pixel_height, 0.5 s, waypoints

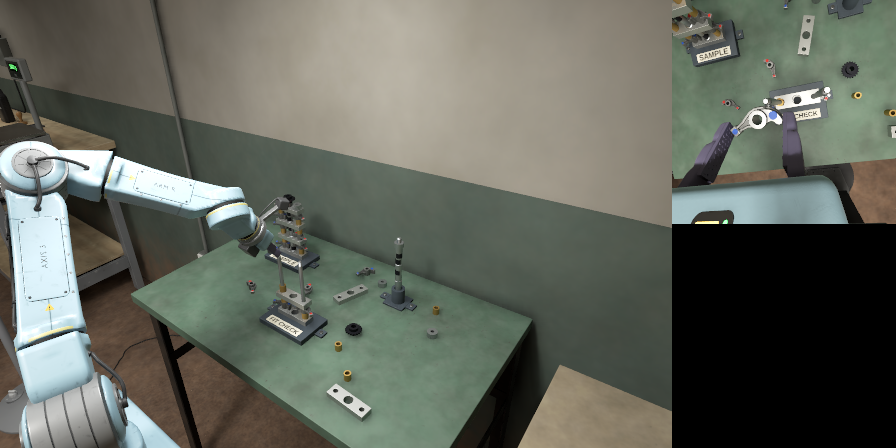R -172 546 904, 36 82 45, 78 1 -63, 58. Base. Camera 767, -2 47 88, 100 5 0

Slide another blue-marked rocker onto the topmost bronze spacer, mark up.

R278249221500500500491 B500500500
